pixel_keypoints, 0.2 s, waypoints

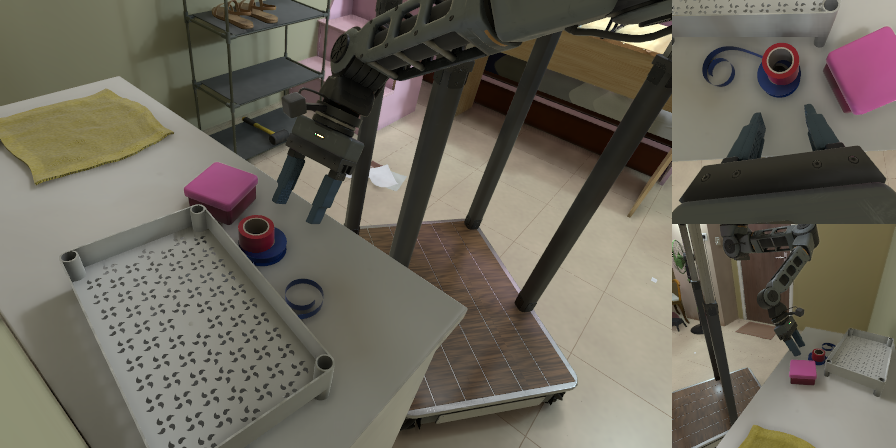R -56 -27 653, -41 89 21, -79 -46 40, 56. Camera 456, 10 -74 -66

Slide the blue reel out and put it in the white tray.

R491364497484500479431453497
